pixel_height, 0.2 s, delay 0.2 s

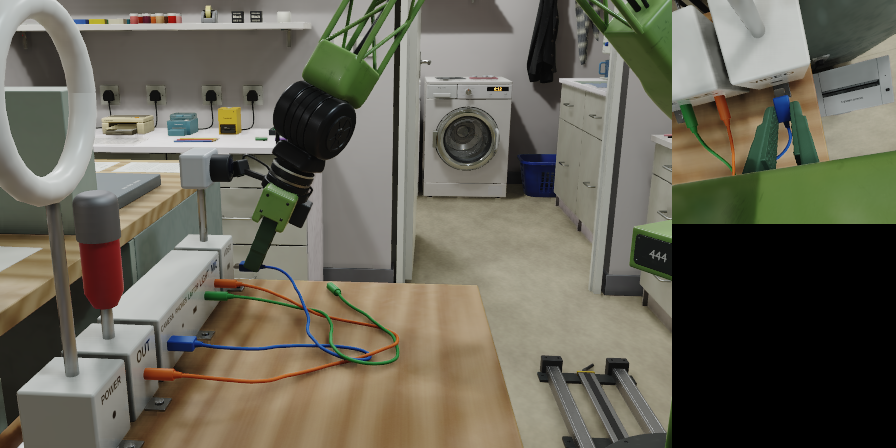R -129 335 987, -41 91 4, 9 -1 100, 17. Camera 369, 0 26 97, 100 1 0

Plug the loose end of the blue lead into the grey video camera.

R242267033499500500484
